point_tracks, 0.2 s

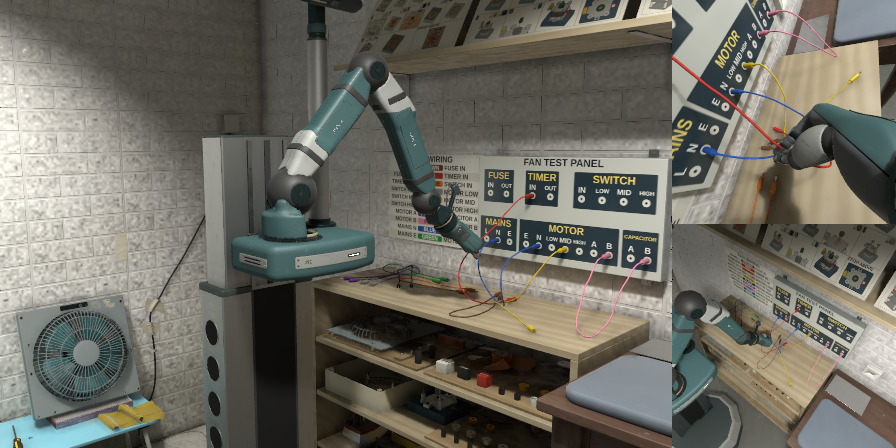R 382 70 1678, 33 35 87, 62 62 -49, 0, tips 12 43 124, 17 50 125, 7 43 69. Base. Camera 457, -1 -99 -14
0: (466.3, 233.9, 1.573)
1: (470.0, 246.1, 1.683)
2: (475.2, 250.7, 1.673)
3: (0.012, 0.043, 0.124)
4: (0.017, 0.050, 0.125)
5: (0.007, 0.043, 0.069)
base: (0.000, 0.000, 0.000)

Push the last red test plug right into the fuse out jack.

0: (465.5, 234.2, 1.572)
1: (469.1, 246.9, 1.681)
2: (474.3, 251.5, 1.671)
3: (0.018, 0.072, 0.110)
4: (0.023, 0.022, 0.110)
5: (0.007, 0.043, 0.066)
